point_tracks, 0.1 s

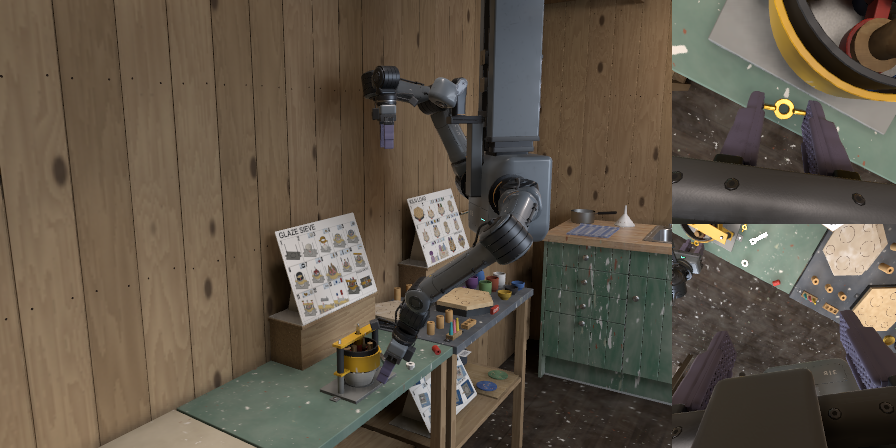R 162 -255 1800, 2 98 18, -4 -18 98, 94. L 137 428 1597, -37 88 30, 32 -18 93, 35. Base. Camera 774, -2 -98 -18
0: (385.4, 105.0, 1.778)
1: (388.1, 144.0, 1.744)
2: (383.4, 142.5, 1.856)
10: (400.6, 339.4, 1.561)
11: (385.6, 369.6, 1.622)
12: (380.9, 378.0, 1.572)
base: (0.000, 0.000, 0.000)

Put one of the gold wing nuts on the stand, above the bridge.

0: (385.4, 104.9, 1.778)
1: (388.0, 143.9, 1.744)
2: (383.3, 142.4, 1.856)
10: (402.3, 326.1, 1.551)
11: (385.8, 359.5, 1.597)
12: (384.1, 362.5, 1.578)
